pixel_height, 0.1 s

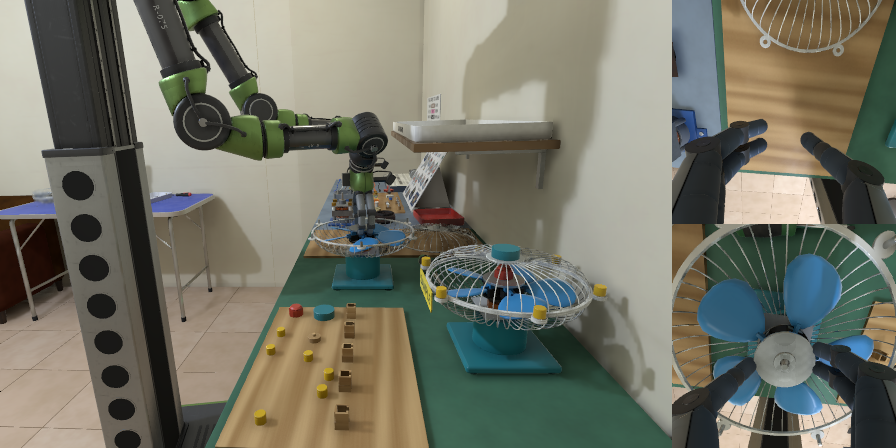R 55 261 973, 0 100 -1, 17 -1 -99, 59, tips 0 -38 145, 12 38 147, -12 37 147. L 80 264 1302, 0 100 -1, -7 -1 -100, 36, tips 0 27 146, 12 -26 146, -12 -26 147. Base. Camera 407, -1 25 97, 100 3 0

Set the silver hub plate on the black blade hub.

R361227139500502500485t500506499i500495500m500495499 L362199143500500500499t500500500i500501500m500500500 B500500500
